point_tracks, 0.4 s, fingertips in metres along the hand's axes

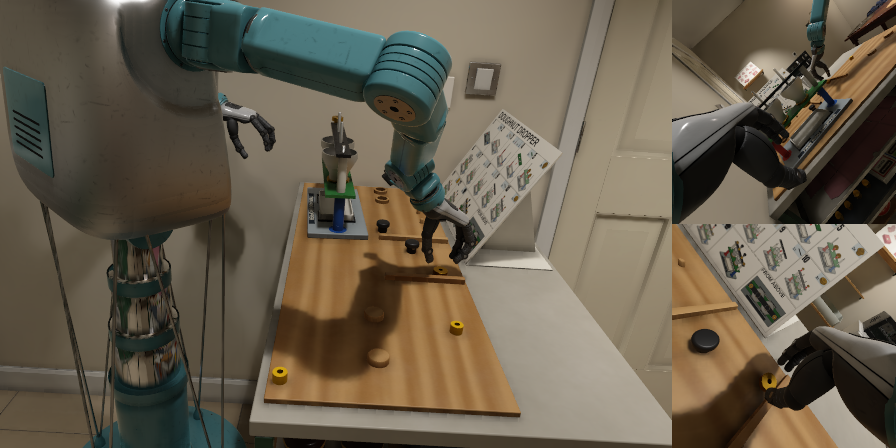R 214 63 1059, -7 91 41, 96 -6 28, 39, tips 15 20 124, 21 74 125, 4 74 125. L -206 -191 1354, 35 89 28, -90 24 36, 54, tips 15 -12 125, 21 -81 126, 4 -82 125. Base. Camera 532, 7 -91 -41
0: (450.8, 199.1, 1.010)
1: (428.2, 255.6, 1.051)
2: (454.6, 253.5, 1.067)
3 thumb: (0.015, 0.020, 0.124)
4 index: (0.021, 0.074, 0.125)
5 middle: (0.004, 0.074, 0.125)
10: (236.1, 103.9, 1.320)
11: (242.7, 152.7, 1.368)
12: (267.2, 144.4, 1.341)
13 thumb: (0.015, -0.012, 0.125)
14 index: (0.021, -0.081, 0.126)
15 middle: (0.004, -0.082, 0.125)
base: (0.000, 0.000, 0.000)

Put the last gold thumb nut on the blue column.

0: (450.0, 202.0, 1.013)
1: (427.5, 258.3, 1.053)
2: (454.0, 256.1, 1.070)
5 middle: (0.004, 0.073, 0.125)
10: (236.1, 103.9, 1.320)
11: (242.6, 152.7, 1.368)
12: (267.2, 144.3, 1.341)
13 thumb: (0.016, -0.012, 0.125)
